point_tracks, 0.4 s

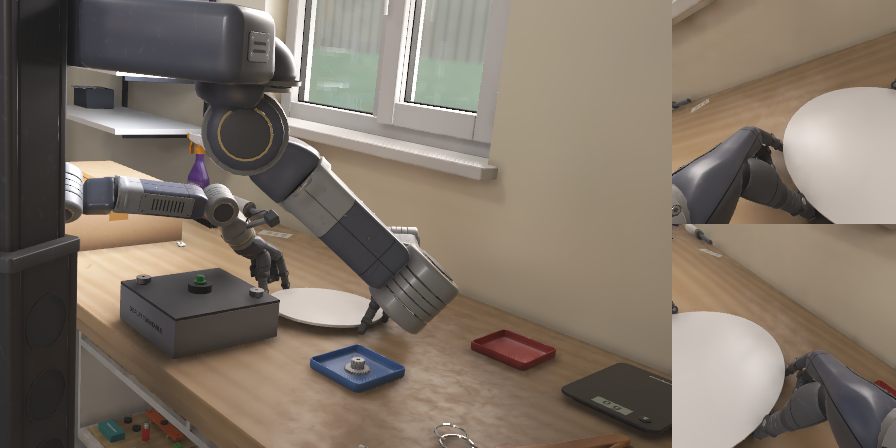R 83 195 1428, -32 88 34, 48 -16 86, 52, tips 26 1 127, 18 93 127, 6 44 74, -10 40 66, -22 39 59. L -135 147 1539, 14 99 11, -48 16 -86, 56, tips 25 3 126, 19 -93 127, 6 -44 74, -10 -40 67, -21 -39 60. Base. Camera 523, 9 -97 -23
0: (398.5, 269.6, 1.387)
1: (369.0, 327.4, 1.397)
2: (384.7, 317.2, 1.459)
3: (0.026, 0.001, 0.127)
4: (0.018, 0.093, 0.127)
5: (0.006, 0.044, 0.074)
6: (-0.010, 0.040, 0.066)
7: (-0.022, 0.039, 0.059)
10: (263.2, 236.8, 1.527)
11: (261.3, 296.9, 1.506)
12: (281.2, 288.3, 1.572)
13: (0.025, 0.003, 0.126)
14: (0.019, -0.093, 0.127)
15: (0.006, -0.044, 0.074)
16: (-0.010, -0.040, 0.067)
17: (-0.021, -0.039, 0.060)
base: (0.000, 0.000, 0.000)

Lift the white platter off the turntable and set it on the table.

0: (402.0, 256.8, 1.380)
1: (370.6, 316.0, 1.383)
2: (389.5, 304.4, 1.458)
3: (0.018, -0.010, 0.124)
4: (0.015, 0.105, 0.124)
6: (-0.010, 0.041, 0.066)
7: (-0.021, 0.039, 0.059)
10: (263.0, 224.5, 1.522)
11: (259.6, 285.2, 1.497)
12: (282.2, 276.0, 1.572)
13: (0.016, 0.011, 0.124)
14: (0.016, -0.102, 0.125)
16: (-0.010, -0.041, 0.066)
